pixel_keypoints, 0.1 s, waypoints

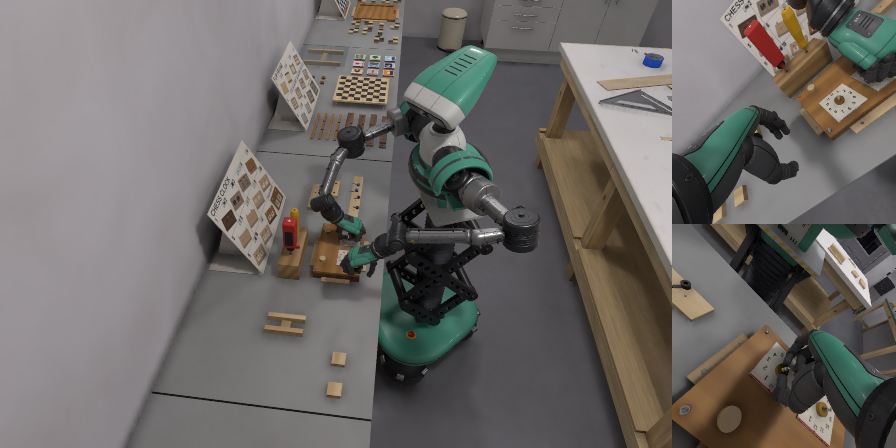R 53 57 1778, -2 73 68, 100 -5 8, 7, tips 17 30 106, 19 61 107, 7 43 71, -10 40 63, -21 39 57. L 74 150 1548, -1 73 68, 97 18 -18, 44, tips 15 -17 124, 24 -77 125, 7 -77 125, -10 -40 66, -21 -39 59. Base. Camera 2155, 1 -73 -68

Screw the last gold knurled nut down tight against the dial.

R515485501511522502515523500t501508497i501492497m500500498r500500498l501500499 L524529501531571501515566500t500499500i500501500m499500500r500500500l501500500 B500500500
